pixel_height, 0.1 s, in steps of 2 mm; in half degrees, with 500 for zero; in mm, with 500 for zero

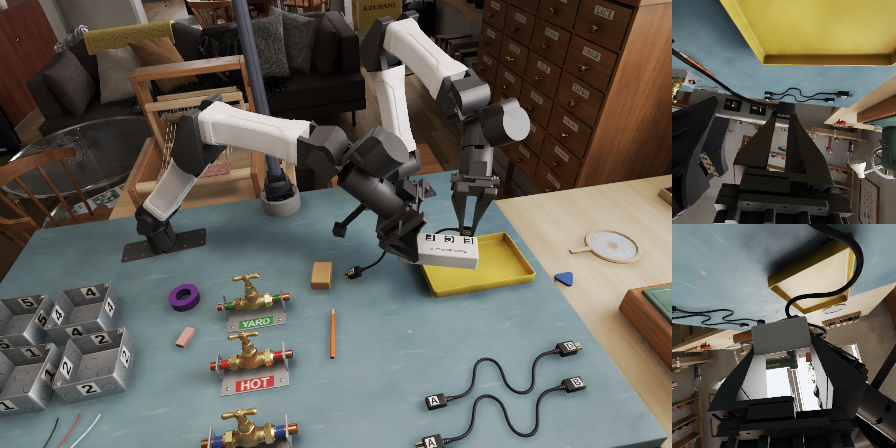R 100 532 567, 73 68 -13, 19 -3 98, 56. L 206 529 600, -17 70 -69, 97 2 -22, 17. Camera 1432, -5 63 77, 100 8 0

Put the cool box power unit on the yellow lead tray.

R412245450500500500490 L466231452500499499490
